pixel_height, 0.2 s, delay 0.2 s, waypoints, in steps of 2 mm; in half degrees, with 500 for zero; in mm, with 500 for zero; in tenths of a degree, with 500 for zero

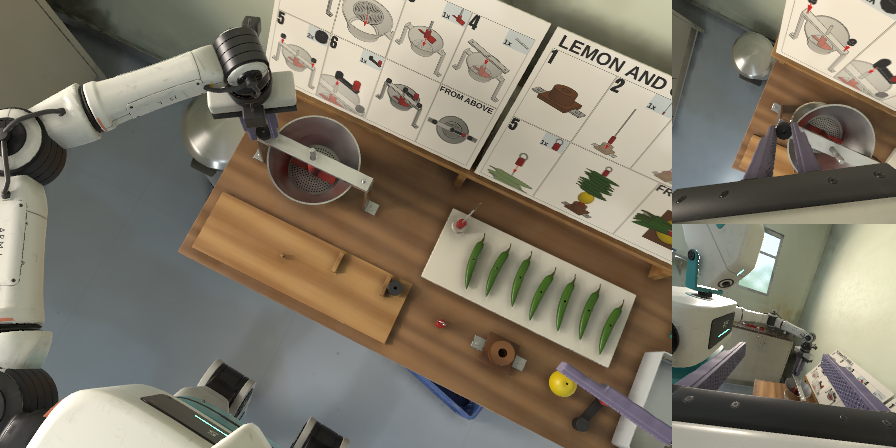R 204 650 -67, -81 7 59, 57 -16 81, 128. L -123 992 393, 0 100 0, 99 0 11, 25. Base. Camera 1915, 0 97 22, 100 0 0

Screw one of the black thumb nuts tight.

R532428633 L262129462500554500475 B500500500
